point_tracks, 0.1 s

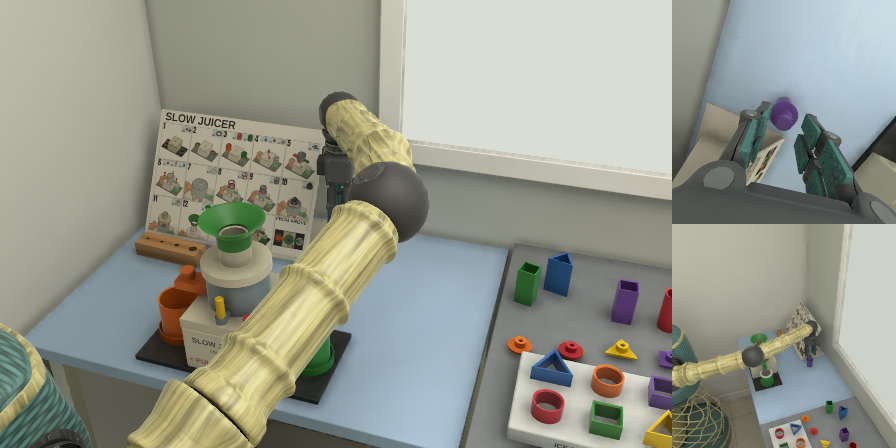R 12 -27 1552, 2 85 52, -16 52 -84, 41. Base. Camera 926, -1 -85 -53
0: (339.5, 161.5, 1.489)
1: (342.5, 203.8, 1.577)
2: (338.2, 218.0, 1.526)
base: (0.000, 0.000, 0.000)

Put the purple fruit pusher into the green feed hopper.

0: (338.8, 164.7, 1.492)
1: (341.7, 206.8, 1.581)
2: (337.4, 221.1, 1.530)
